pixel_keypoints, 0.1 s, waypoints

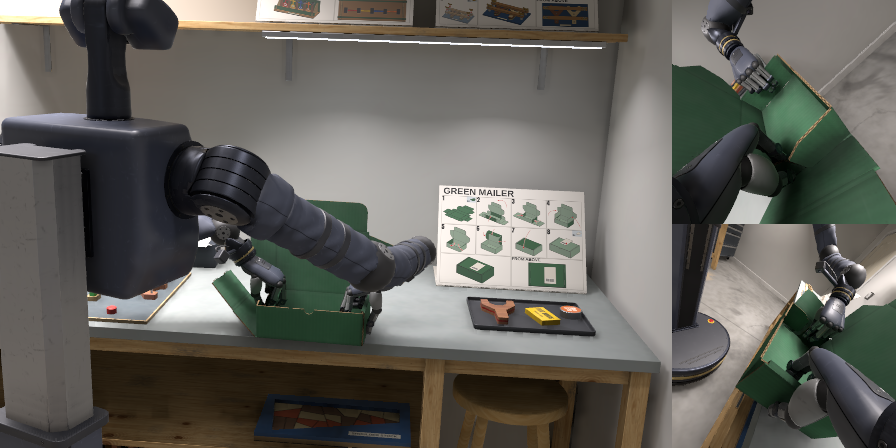R 49 231 1674, -17 96 23, -98 -20 9, 13, tips 15 21 126, 22 48 119, 6 52 119, -11 49 62, -22 46 57. L -160 209 1743, -2 95 32, -99 -5 10, 0, tips 16 -37 125, 24 -49 125, 6 -50 124, -10 -44 56, -22 -42 50. Base. Camera 1504, 3 -97 -23

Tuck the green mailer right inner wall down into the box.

R525576503524652502516650502t505554475i499497499m500500500r500497498l500498498 L431563501428633500436634500t507484494i499502499m500505498r500501500l500500500 B500500500
